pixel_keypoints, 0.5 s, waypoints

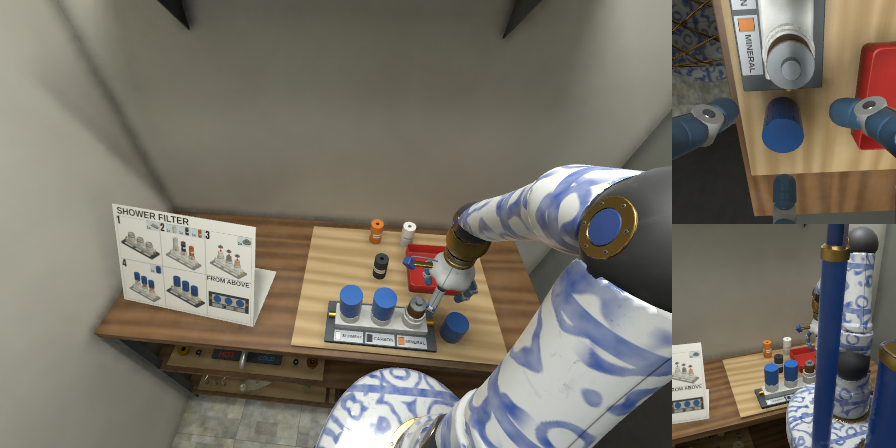R 242 168 690, 1 68 74, 62 -58 53, 68, tips 0 -42 147, 36 21 147, -36 21 146. Base. Head 5 47. Camera 820, 0 -68 -73

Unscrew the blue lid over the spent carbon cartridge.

R567543492541588529575590458t500500500i500500500m499500500 B500500500
